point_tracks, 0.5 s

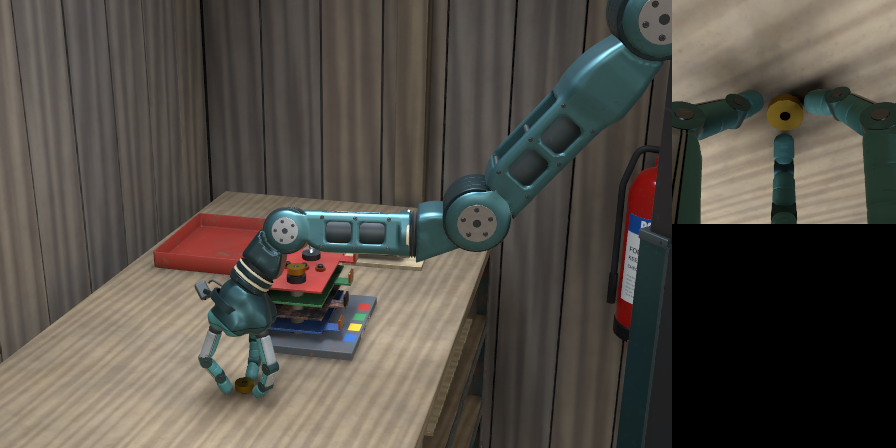R -134 233 1374, 0 94 34, 96 -10 27, 39, tips 0 -28 153, 24 14 152, -24 14 153. Base. Camera 1555, 0 -94 -34
0: (241.5, 306.3, 1.333)
1: (224.8, 382.7, 1.366)
2: (263.9, 377.0, 1.382)
3: (0.000, -0.028, 0.153)
4: (0.024, 0.014, 0.152)
5: (-0.024, 0.014, 0.153)
base: (0.000, 0.000, 0.000)

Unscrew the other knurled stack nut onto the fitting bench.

0: (239.2, 256.4, 1.307)
1: (222.2, 335.5, 1.340)
2: (262.0, 330.2, 1.356)
4: (0.025, 0.014, 0.152)
